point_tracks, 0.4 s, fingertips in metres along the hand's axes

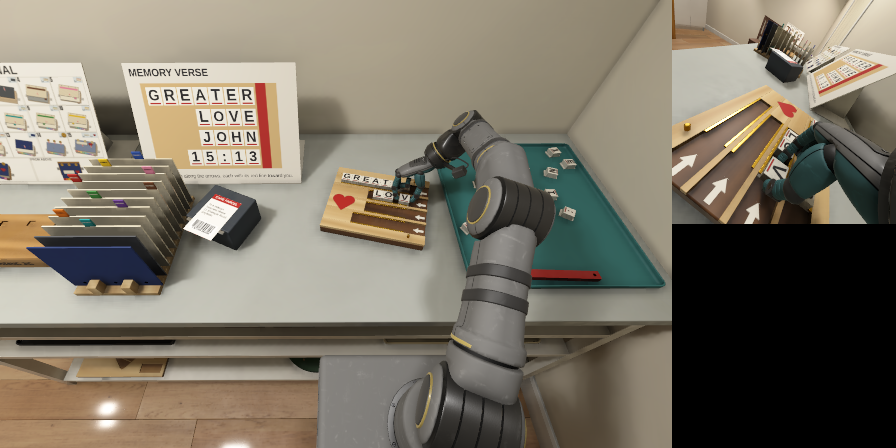R 172 -68 798, -6 78 63, -97 -19 14, 17, tips 13 17 104, 13 57 106, 5 38 53. Base. Head 0 53. Camera 634, 0 -61 -80
0: (413.1, 152.7, 0.723)
1: (410.3, 197.4, 0.796)
2: (395.6, 194.9, 0.801)
3 thumb: (0.013, 0.017, 0.104)
4 index: (0.013, 0.057, 0.106)
5 middle: (0.005, 0.038, 0.053)
base: (0.000, 0.000, 0.000)
head: (-0.001, 0.919)

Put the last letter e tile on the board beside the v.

0: (416.3, 141.2, 0.697)
1: (416.8, 189.1, 0.769)
2: (394.3, 185.2, 0.776)
3 thumb: (0.013, 0.007, 0.104)
4 index: (0.013, 0.072, 0.106)
5 middle: (0.005, 0.037, 0.060)
